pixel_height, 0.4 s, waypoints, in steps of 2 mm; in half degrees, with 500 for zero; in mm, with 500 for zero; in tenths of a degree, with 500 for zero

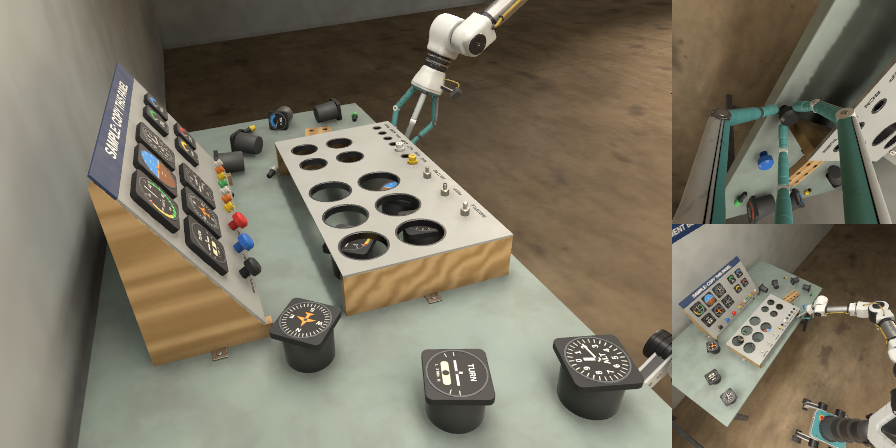R 131 566 1285, -41 90 -12, -87 -43 -26, 29, tips 0 -17 199, 20 10 200, -21 10 200. Base. Camera 1392, -4 53 85, 100 8 0

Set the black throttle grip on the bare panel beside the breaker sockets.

R404137421500500500478t500521491i466482484m534482484 B500500500
